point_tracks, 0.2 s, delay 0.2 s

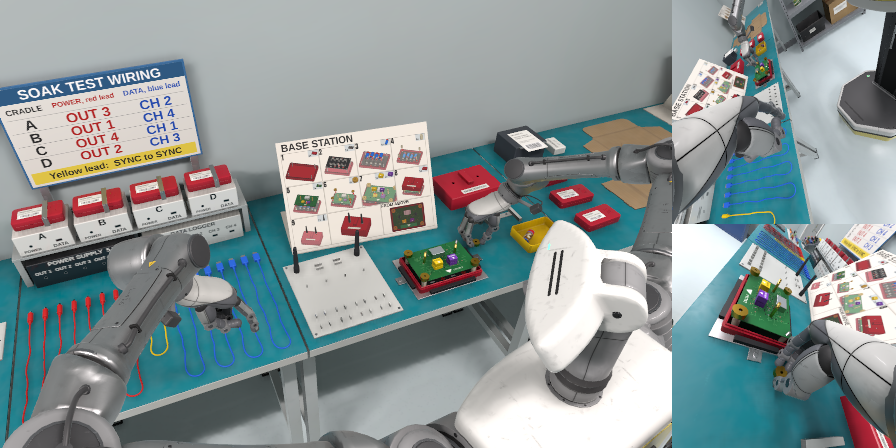R 385 45 1453, 1 77 64, -100 2 -1, 14, tips 16 36 134, 26 67 135, 7 66 135, -11 45 63. L -213 202 954, -11 81 58, -80 28 -53, 0, tips 27 -85 102, 31 -119 131, 6 -44 70, -11 -41 63. Base. Camera 998, -1 -76 -65
0: (483.5, 204.7, 1.376)
1: (482.3, 239.2, 1.454)
2: (469.8, 239.5, 1.453)
3: (0.016, 0.036, 0.134)
4: (0.026, 0.067, 0.135)
5: (0.007, 0.066, 0.135)
6: (-0.011, 0.045, 0.063)
10: (214.5, 286.2, 0.884)
11: (210.9, 337.8, 0.949)
12: (221.1, 333.4, 0.959)
13: (0.027, -0.085, 0.102)
14: (0.031, -0.119, 0.131)
15: (0.006, -0.044, 0.070)
16: (-0.011, -0.041, 0.063)
base: (0.000, 0.000, 0.000)

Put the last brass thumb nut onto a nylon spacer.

0: (485.0, 196.9, 1.361)
1: (481.1, 232.2, 1.438)
2: (473.7, 232.4, 1.438)
3: (0.017, 0.049, 0.130)
4: (0.025, 0.060, 0.133)
5: (0.006, 0.059, 0.133)
6: (-0.011, 0.046, 0.060)
10: (214.6, 286.2, 0.884)
11: (210.9, 337.8, 0.949)
12: (221.1, 333.5, 0.959)
13: (0.027, -0.085, 0.103)
15: (0.006, -0.043, 0.070)
16: (-0.010, -0.040, 0.064)
